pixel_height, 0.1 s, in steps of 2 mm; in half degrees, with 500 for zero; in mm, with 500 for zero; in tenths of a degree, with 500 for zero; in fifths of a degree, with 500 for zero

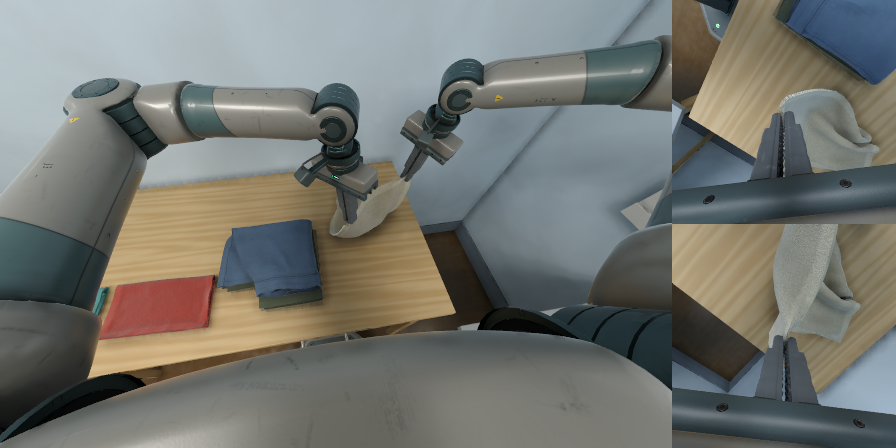R 204 468 463, -10 99 13, -69 -16 70, 4. L 35 458 312, 14 99 -5, -77 14 63, 3. Base. Head -9 57. Camera 1523, 0 84 54, 100 0 0

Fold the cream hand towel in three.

R413164544504512505497 L347203547508514512502 B500500500
